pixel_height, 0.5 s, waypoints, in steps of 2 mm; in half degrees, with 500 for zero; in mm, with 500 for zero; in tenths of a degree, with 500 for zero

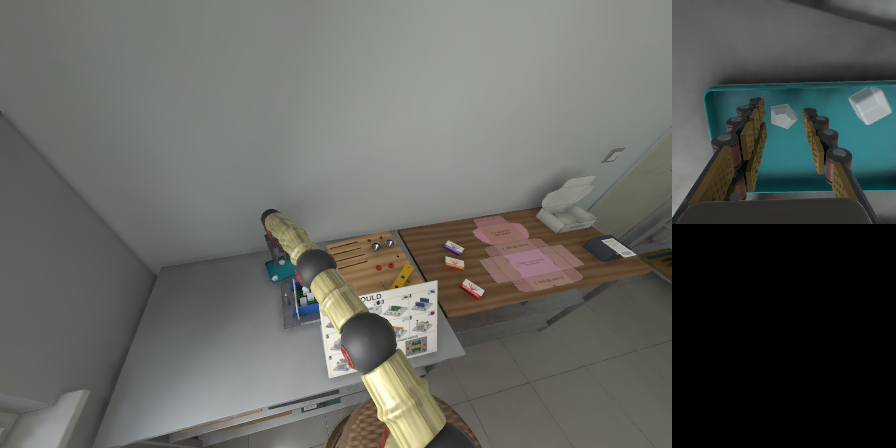R -268 931 710, -2 100 2, 88 1 47, 38. Base. Camera 1833, 0 70 72, 100 0 0

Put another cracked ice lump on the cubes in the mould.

R281260443501500500483 B500500500
